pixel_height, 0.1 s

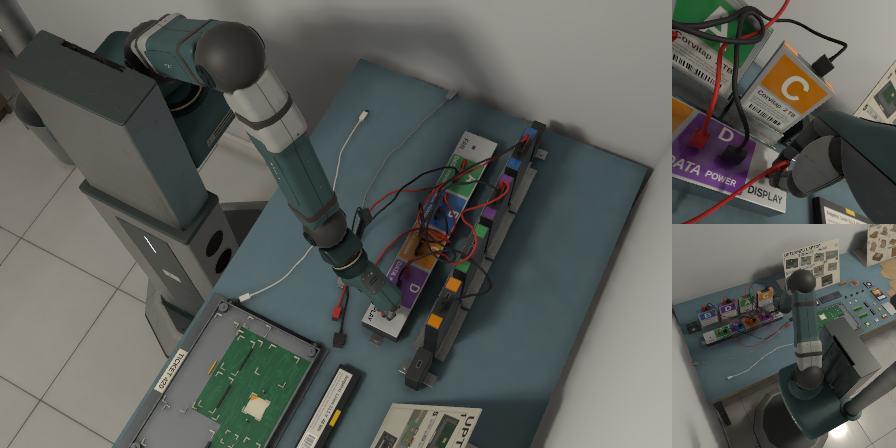R -7 1372 502, 4 100 -5, 71 -7 -71, 0, tips 11 36 124, 17 53 126, 6 45 63. Base. Camera 1431, -7 89 45, 100 7 0

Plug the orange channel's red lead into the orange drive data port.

R385308057500500500501t503511497i501490496m500500501 B500500500
